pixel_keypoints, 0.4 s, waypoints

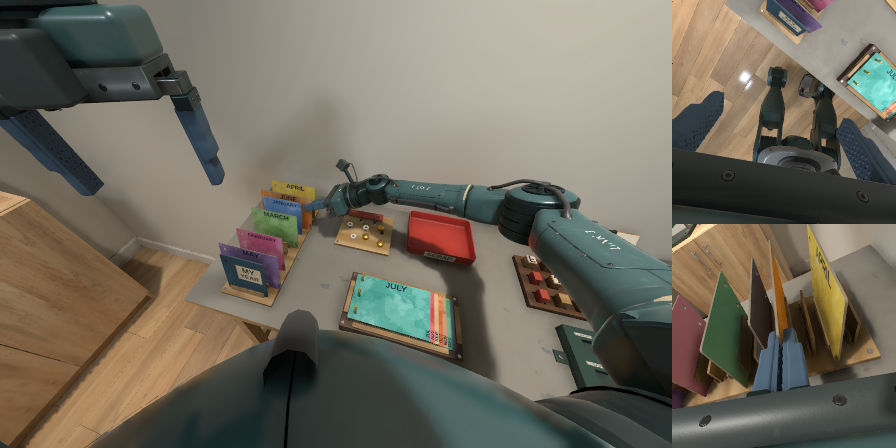R -77 -51 648, -90 17 41, 27 -53 80, 2. L -184 -49 223, 0 69 73, 99 -10 10, 110. Base. Head -8 47. Camera 528, 0 -69 -73

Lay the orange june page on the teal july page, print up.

R511456490472471496474468486 B500500500
